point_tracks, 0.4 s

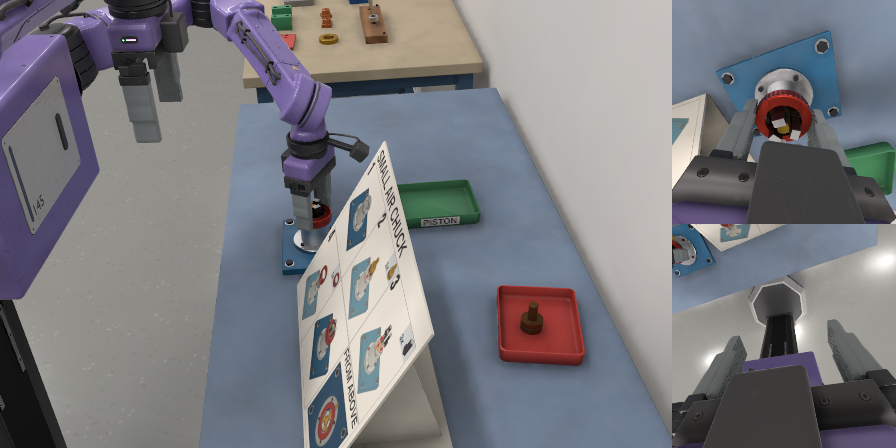R -209 -134 937, 5 82 57, -7 57 -82, 94. L -38 -20 1366, 5 82 57, 44 -53 72, 58. Base. Camera 835, -5 -82 -57
0: (138.6, 11.4, 0.868)
1: (169.8, 89.0, 0.983)
2: (145.4, 133.0, 0.890)
10: (308.0, 151.1, 1.297)
11: (322.9, 200.1, 1.394)
12: (302.1, 223.7, 1.337)
base: (0.000, 0.000, 0.000)

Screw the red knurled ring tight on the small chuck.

0: (139.2, 11.4, 0.869)
1: (170.3, 89.0, 0.984)
2: (145.9, 132.9, 0.891)
10: (308.5, 150.9, 1.298)
11: (323.2, 201.5, 1.390)
12: (302.9, 221.6, 1.342)
